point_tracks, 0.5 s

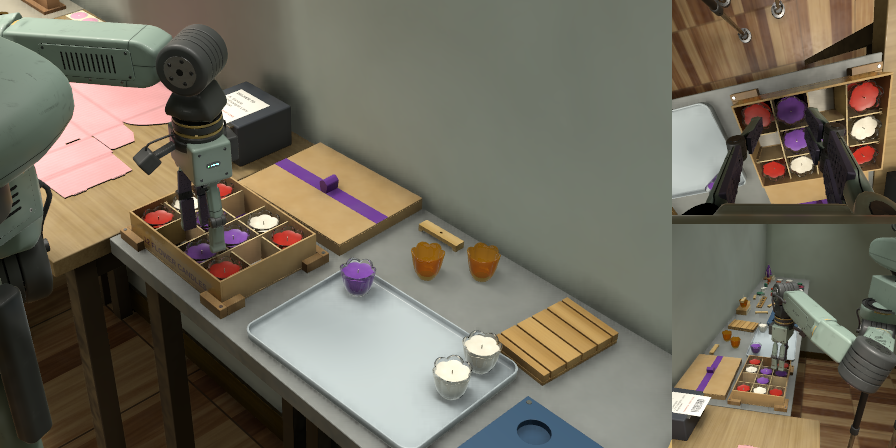R -173 4 1371, 0 82 58, -49 -50 71, 54. Base. Camera 877, 0 -82 -58
0: (199.1, 148.9, 1.302)
1: (217.1, 240.3, 1.345)
2: (195.0, 212.3, 1.398)
base: (0.000, 0.000, 0.000)

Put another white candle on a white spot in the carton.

0: (268.5, 161.6, 1.234)
1: (290.6, 255.3, 1.280)
2: (253.2, 229.9, 1.324)
